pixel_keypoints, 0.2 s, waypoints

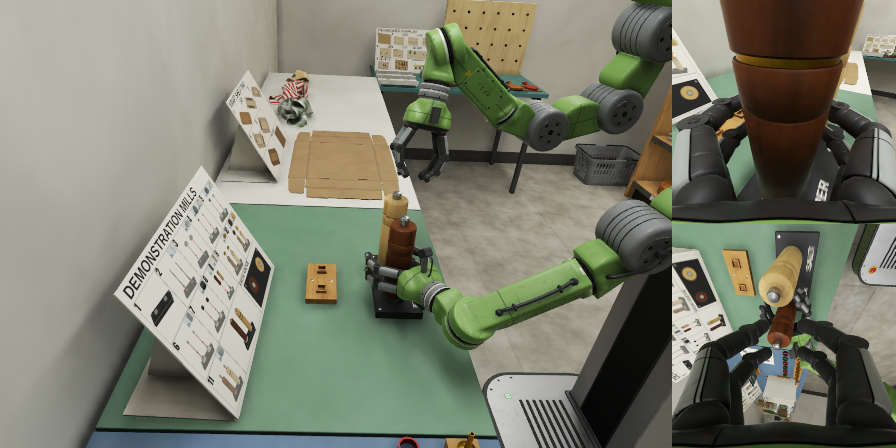R 164 -108 947, -21 96 21, 97 18 15, 30, tips 18 -23 147, 18 23 146, -18 23 146, -18 -23 146. L 113 76 992, -48 -39 79, 88 -22 43, 76, tips 18 46 146, 18 -46 146, -18 -46 146, -18 46 146. Base. Camera 1480, 5 -85 -52

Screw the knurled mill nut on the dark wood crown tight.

R591343461567430465588431487t500500500i500500500m500500500r500500500 L582587506567538507529556504t500501500i500500500m500500500r500500500 B500500500
